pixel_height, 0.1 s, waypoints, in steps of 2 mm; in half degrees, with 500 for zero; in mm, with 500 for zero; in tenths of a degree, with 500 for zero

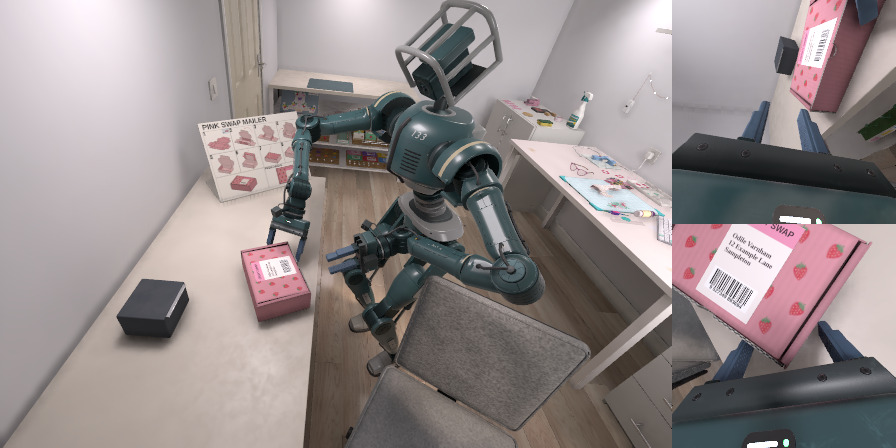R -101 695 732, -18 85 -50, -93 1 36, 90. L 47 592 598, -93 23 -30, 22 97 7, 40. Base. Camera 1551, 6 61 79, 100 -10 0

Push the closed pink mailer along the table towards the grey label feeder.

R278260428499500500499 L331263480500500500500 B500500500
